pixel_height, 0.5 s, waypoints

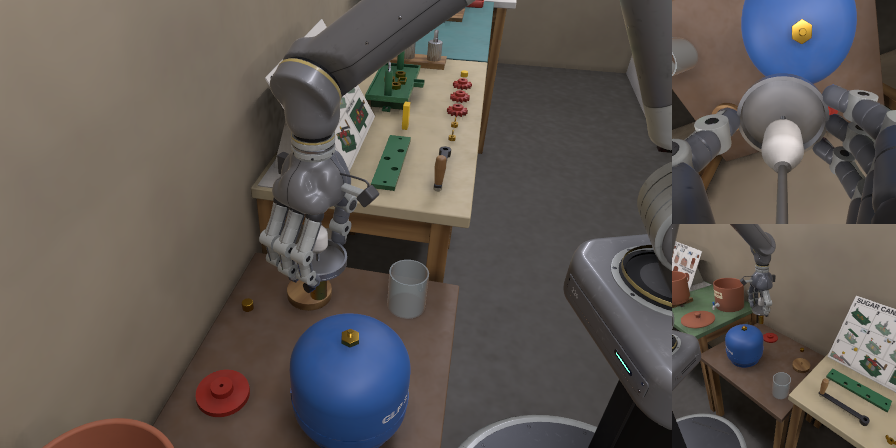R -34 543 673, 0 100 0, -62 0 -79, 85, tips 0 -56 176, 30 45 178, 0 52 178, -30 44 178. Base. Camera 865, 0 59 81, 100 1 0

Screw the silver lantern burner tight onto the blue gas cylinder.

R318264332500480499485t500516499i500494500m500485499r500495500 B500500500
